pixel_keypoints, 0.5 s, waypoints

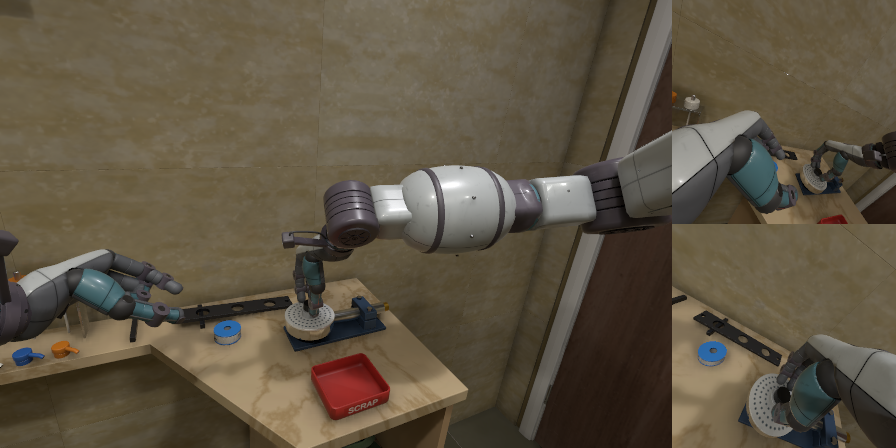R -52 157 711, -8 94 32, -33 -33 88, 31, tips 21 32 153, 33 84 155, 9 84 154. L -238 108 495, 75 39 54, 41 37 -83, 29, tips 21 -24 153, 22 -92 154, 8 -54 93. Base. Camera 476, 6 -94 -33

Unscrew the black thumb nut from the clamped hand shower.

R475533496468620503478605494t500500500i500500500m500500500 L238572500334626496334596504t500501500i500501500m500500500 B500500500
